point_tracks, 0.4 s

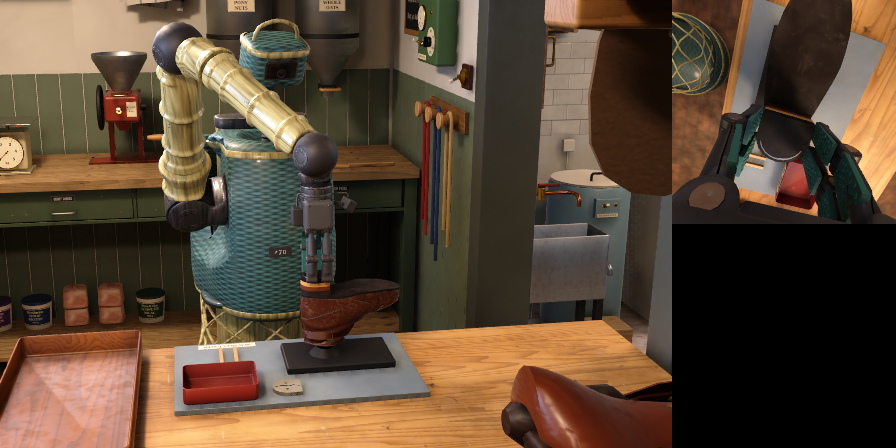R -38 89 1793, 0 97 26, 17 25 -95, 56. Camera 1629, 0 -96 -26
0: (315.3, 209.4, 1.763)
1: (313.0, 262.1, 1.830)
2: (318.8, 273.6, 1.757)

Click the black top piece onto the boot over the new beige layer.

0: (315.8, 213.5, 1.765)
1: (313.8, 266.6, 1.828)
2: (318.8, 276.7, 1.765)
